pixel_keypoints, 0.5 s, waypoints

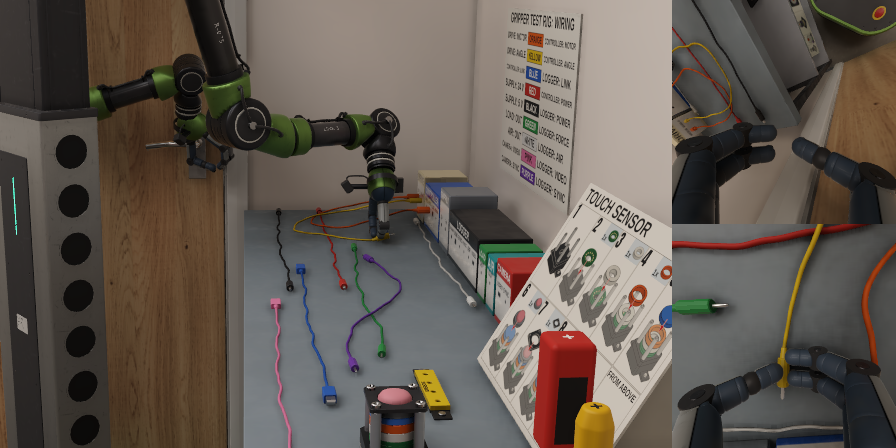R 94 32 2094, -1 97 24, -9 -24 97, 2, tips 0 -9 127, 12 10 132, -12 10 131. L -272 -129 2287, 49 83 27, -78 28 56, 14, tips 0 16 130, 12 -15 131, -12 -15 131. Base. Camera 527, 1 -97 -23

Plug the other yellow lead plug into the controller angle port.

R545414496545499494542494498t500495500i500505500m500505500 L356351500377421501390412499t500501500i500500500m500500500 B500500500
